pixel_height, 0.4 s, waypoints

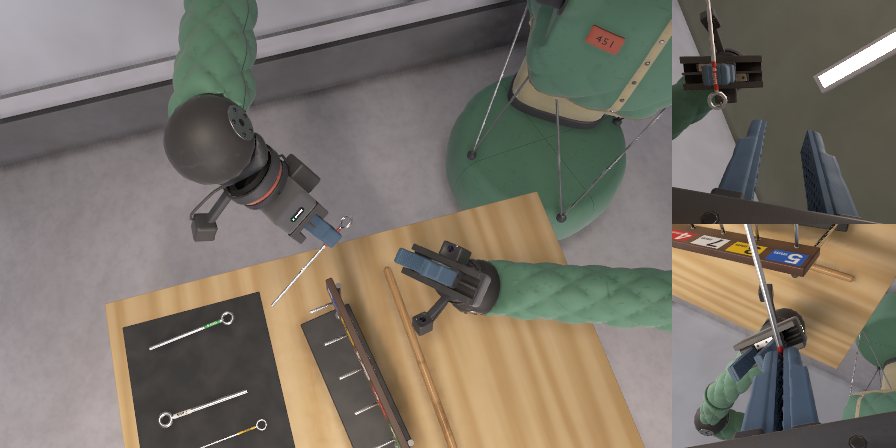R -20 698 246, 54 82 -18, -52 50 69, 2. L 92 743 221, -54 -84 -6, 74 -43 -52, 29. Camera 1020, -1 94 35, 100 1 0

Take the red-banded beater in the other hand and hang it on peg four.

R396210343492489486498 L407255279507509508500
